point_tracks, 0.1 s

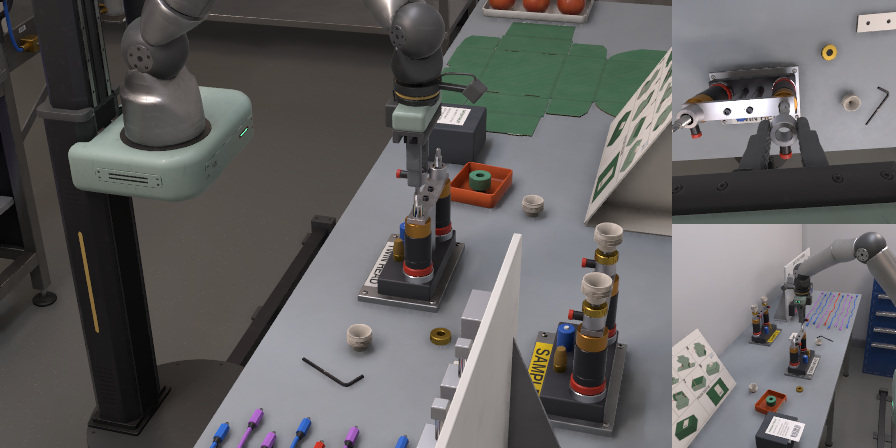R 122 -76 1669, 4 87 50, -30 49 -82, 27. Base. Camera 999, -4 -86 -50
0: (416.5, 97.8, 1.609)
1: (420.6, 165.0, 1.688)
2: (413.0, 179.1, 1.650)
base: (0.000, 0.000, 0.000)

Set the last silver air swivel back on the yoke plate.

0: (416.5, 106.7, 1.616)
1: (418.5, 177.2, 1.684)
2: (415.2, 183.3, 1.668)
